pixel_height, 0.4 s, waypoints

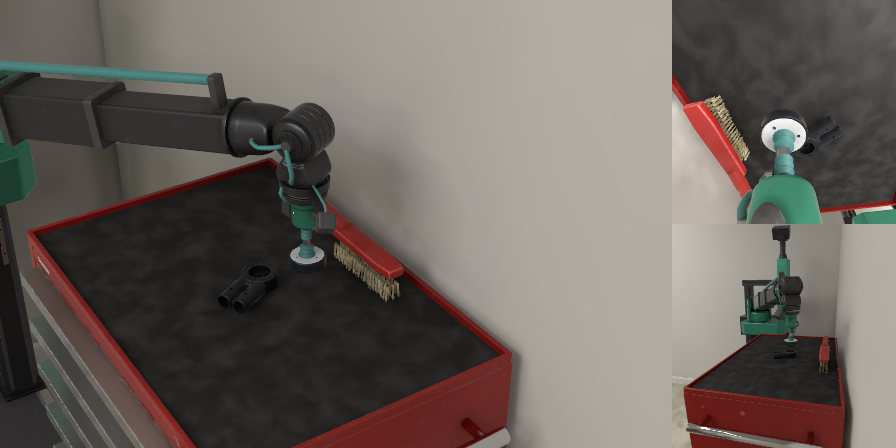R -48 881 1328, 0 100 0, -84 0 -54, 0. Camera 985, 0 53 85, 100 1 0

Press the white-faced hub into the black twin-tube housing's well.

R256225105500500500500
